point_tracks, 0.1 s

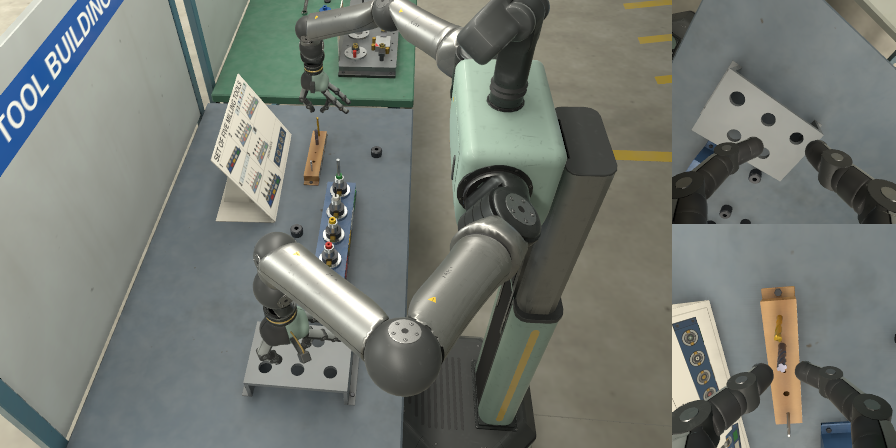R -63 -389 1915, 5 66 75, 99 5 -11, 16, tips 0 -17 145, 23 103 129, 0 16 147, -23 100 131. L -94 259 1148, 4 65 76, -90 36 -26, 32, tips 0 26 145, 23 -103 129, 0 -24 146, -23 -102 129. Base. Camera 1346, -5 -66 -75
0: (313.5, 76.6, 1.825)
1: (310.9, 107.0, 1.917)
2: (321.6, 107.3, 1.913)
3: (0.000, -0.017, 0.145)
4: (0.023, 0.103, 0.129)
5: (0.000, 0.016, 0.147)
6: (-0.023, 0.100, 0.131)
10: (281.8, 320.1, 1.058)
11: (276.4, 356.9, 1.142)
12: (300.0, 346.2, 1.155)
13: (0.000, 0.026, 0.145)
14: (0.023, -0.103, 0.129)
15: (0.000, -0.024, 0.146)
16: (-0.023, -0.102, 0.129)
base: (0.000, 0.000, 0.000)

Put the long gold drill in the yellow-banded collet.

0: (313.3, 79.1, 1.850)
1: (310.6, 108.8, 1.942)
2: (321.1, 109.1, 1.938)
3: (0.000, -0.018, 0.145)
4: (0.023, 0.102, 0.129)
5: (0.000, 0.017, 0.147)
6: (-0.023, 0.103, 0.129)
10: (281.3, 320.3, 1.057)
11: (275.9, 356.9, 1.141)
12: (299.8, 346.1, 1.155)
14: (0.023, -0.103, 0.128)
